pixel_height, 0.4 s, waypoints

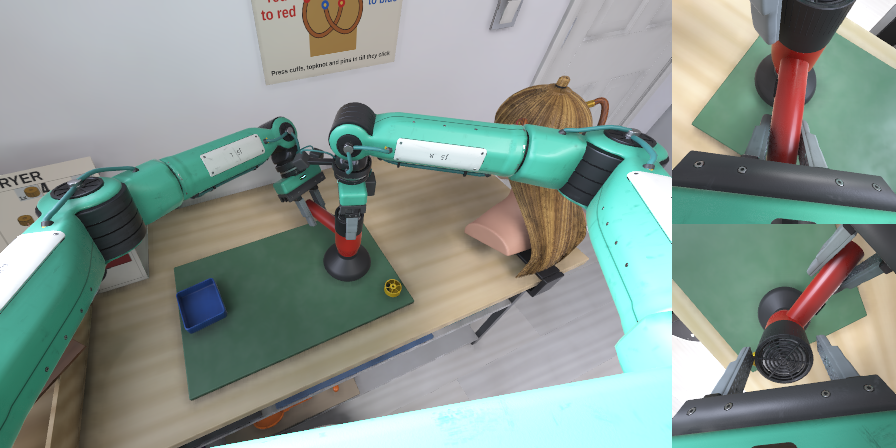R 28 491 435, 0 100 -1, -6 1 100, 78. L -45 562 503, 41 82 -40, -69 -1 -73, 31. Base. Head -9 49. Camera 668, 0 76 65, 100 0 0

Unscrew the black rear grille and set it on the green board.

R348217177501500500472 L316216105500500500469 B500500500
